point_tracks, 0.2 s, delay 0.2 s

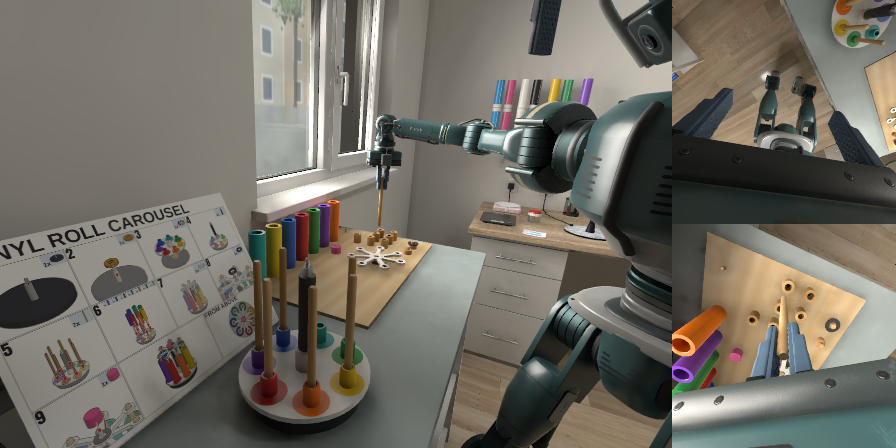R 160 -133 1234, -4 95 29, 99 0 12, 11. L 213 -155 278, -4 96 29, -32 -28 90, 110. Base. Camera 426, 4 -96 -29
0: (383.5, 150.0, 1.199)
1: (376.5, 184.9, 1.232)
2: (385.1, 185.0, 1.236)
10: (650.3, -168.3, 0.244)
11: (536.7, 41.0, 0.337)
12: (711.3, 2.8, 0.220)
base: (0.000, 0.000, 0.000)

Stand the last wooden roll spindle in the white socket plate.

0: (373.7, 146.2, 1.116)
1: (368.2, 183.7, 1.148)
2: (373.9, 183.6, 1.154)
10: (650.3, -168.5, 0.244)
11: (536.7, 40.9, 0.337)
12: (711.2, 2.8, 0.219)
